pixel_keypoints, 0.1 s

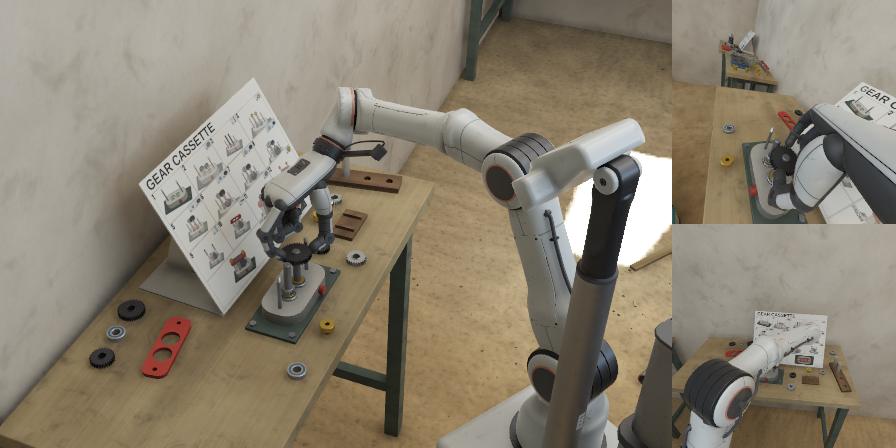R -72 59 1779, 0 95 31, -86 16 -49, 30, tips 23 32 157, 22 104 160, 9 63 90, -14 61 80, -31 59 73. Base. Camera 1246, -1 -79 -62

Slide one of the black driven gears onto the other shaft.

R460464507469553504453558508t501517496i503481493m500500500r500500500l501500500 B500500500
